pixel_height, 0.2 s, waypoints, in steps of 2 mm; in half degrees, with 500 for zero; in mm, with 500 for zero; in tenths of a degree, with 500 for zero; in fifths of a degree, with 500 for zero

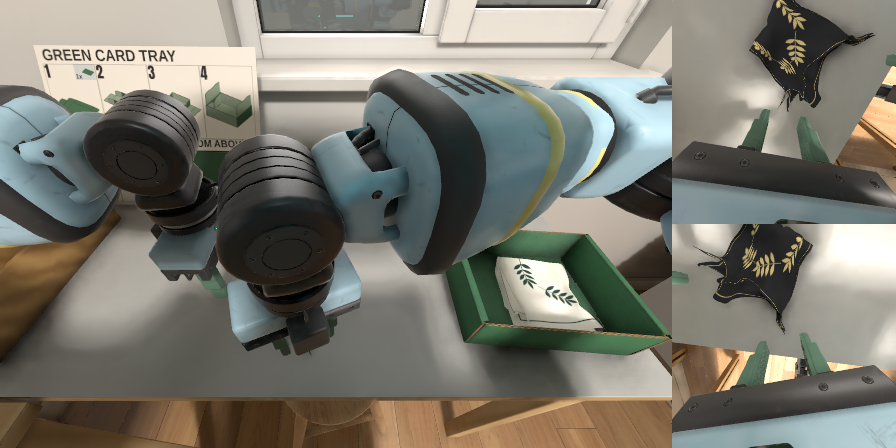R -36 315 120, 0 100 1, 93 0 37, 44. L -161 318 206, 0 100 0, 0 0 -100, 39. Base. Head 0 46. Camera 1153, 0 72 70, 100 0 0

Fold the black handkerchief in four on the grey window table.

R313323422500483500508 L225268421500513500505 B500500500
